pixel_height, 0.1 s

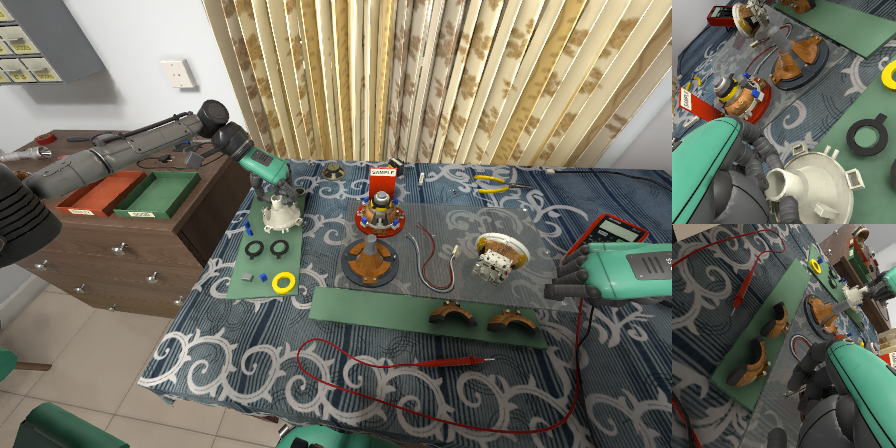R 347 396 182, 0 98 22, -99 -3 14, 23, tips 17 21 106, 17 73 107, 6 44 74, -10 40 66, -22 40 59. L -163 404 447, 0 100 0, -97 0 25, 11, tips 18 -27 106, 18 -65 108, 6 -43 70, -10 -40 62, -21 -40 56. Base. Head 18 36. Camera 473, -5 73 68, 100 6 0

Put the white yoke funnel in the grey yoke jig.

R572305063499501500499t500500500i500500500m500500499r500500500l500500500 L277200080500500500489t500494498i501507497m500500497r500500497l500500498 B500500500
